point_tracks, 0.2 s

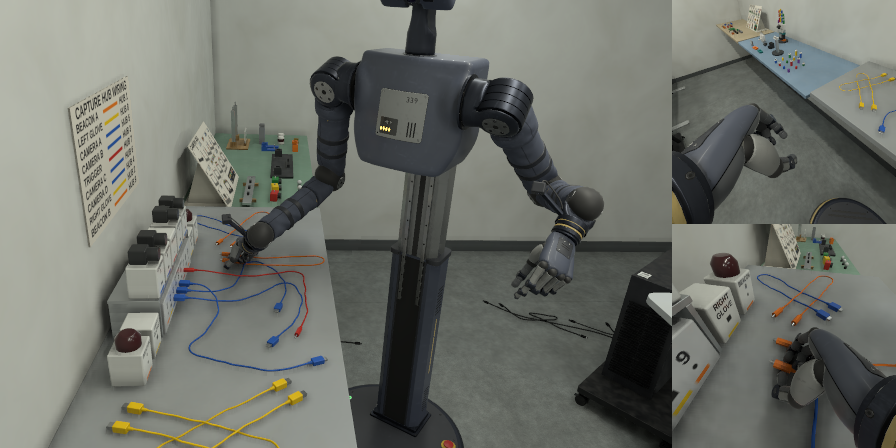R -333 122 1635, -60 73 34, 4 -40 92, 8, tips 18 30 106, 18 63 108, 6 44 74, -10 40 66, -21 39 60. L 373 130 1093, -55 72 42, 20 -38 90, 17, tips 15 -24 124, 15 -69 125, 6 -43 74, -10 -40 66, -22 -39 59. Base. Camera 776, 5 -92 -40
0: (247.4, 234.8, 1.594)
1: (225.0, 265.1, 1.622)
2: (227.1, 260.8, 1.648)
3: (0.018, 0.030, 0.106)
4: (0.018, 0.063, 0.108)
5: (0.006, 0.044, 0.074)
6: (-0.010, 0.040, 0.066)
7: (-0.021, 0.039, 0.060)
10: (560.4, 245.6, 1.042)
11: (516.5, 282.3, 1.110)
12: (518.4, 291.1, 1.077)
13: (0.015, -0.024, 0.124)
14: (0.015, -0.069, 0.125)
15: (0.006, -0.043, 0.074)
16: (-0.010, -0.040, 0.066)
17: (-0.022, -0.039, 0.059)
base: (0.000, 0.000, 0.000)

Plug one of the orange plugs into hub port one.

0: (247.5, 235.5, 1.595)
1: (225.1, 265.4, 1.624)
2: (226.9, 261.7, 1.647)
3: (0.018, 0.032, 0.106)
4: (0.018, 0.058, 0.108)
6: (-0.010, 0.040, 0.067)
10: (560.0, 245.5, 1.042)
11: (516.2, 282.2, 1.110)
12: (518.1, 290.9, 1.077)
16: (-0.010, -0.040, 0.065)
17: (-0.021, -0.039, 0.059)
